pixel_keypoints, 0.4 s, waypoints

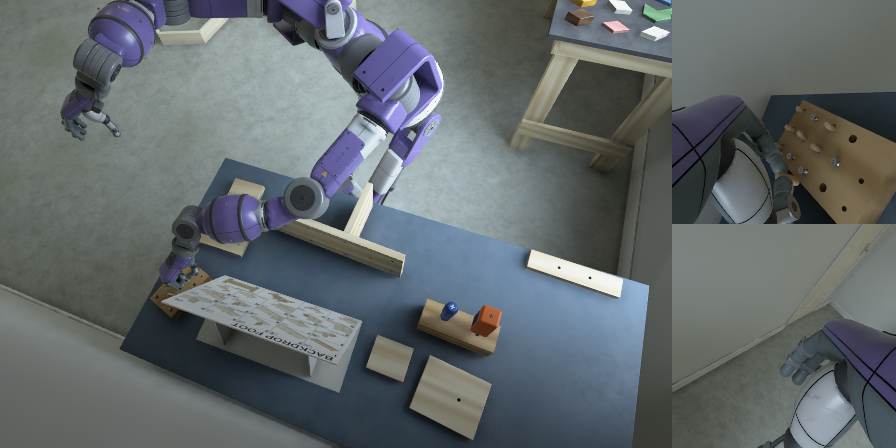R -566 -216 1034, 5 45 89, -100 3 4, 70, tips 15 5 124, 21 89 125, 4 89 125, -12 90 121. L -403 157 1183, 21 59 78, 85 -50 16, 0, tips 18 -36 105, 19 -54 107, 7 -45 63, -11 -42 56. Base. Camera 1194, -8 -41 -91

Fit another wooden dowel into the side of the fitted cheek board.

R233310500t500500500i500500500r500500500 L307508370339546381329556380t501495498i501505497m500500500r500500500 B500500500
